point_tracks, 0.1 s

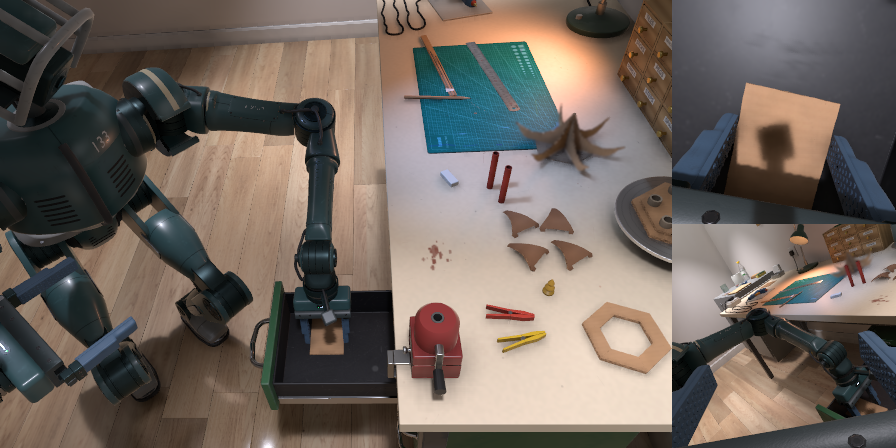R -298 91 634, 64 -55 54, 76 58 -30, 110. L -19 236 1078, 7 83 56, -100 4 7, 70. Camera 956, -8 -68 -73
0: (-1.9, 363.9, 0.569)
1: (63.0, 264.6, 0.654)
2: (127.7, 329.9, 0.615)
10: (320.8, 292.1, 1.012)
11: (304.6, 335.6, 1.082)
12: (347.0, 334.7, 1.075)

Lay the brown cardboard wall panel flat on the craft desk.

0: (-1.8, 364.0, 0.569)
1: (63.1, 264.6, 0.654)
2: (127.9, 330.0, 0.615)
10: (319.7, 289.0, 0.999)
11: (303.7, 333.1, 1.069)
12: (346.1, 332.1, 1.062)
